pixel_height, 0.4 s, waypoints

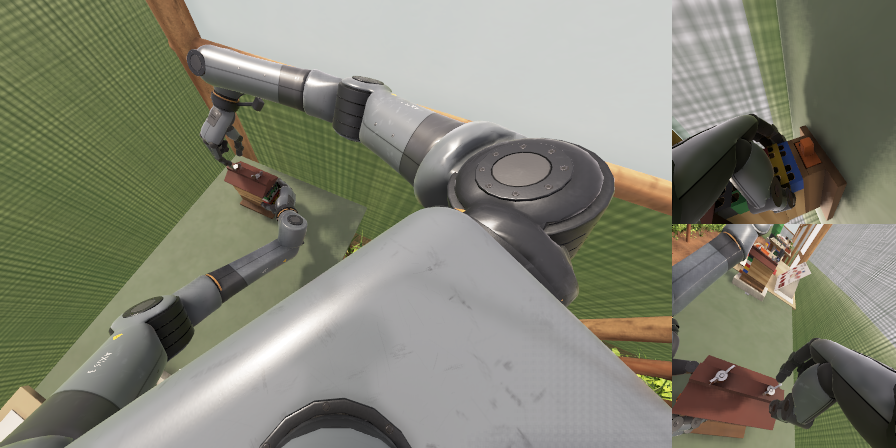R -305 513 457, -1 100 0, -69 0 -72, 14, tips 17 25 123, 25 66 125, 6 44 75, -13 40 67. L -223 671 410, -80 46 38, -42 1 -91, 50, tips 6 -12 122, 26 -77 125, 6 -80 124, -15 -79 121. Base. Camera 727, 0 91 42, 100 0 0

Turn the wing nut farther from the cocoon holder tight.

R230157210500490499498t500502500i500500500m500500500r500500500 L271198050497501500485t507461491i498519496m500511498r501506499 B500500500
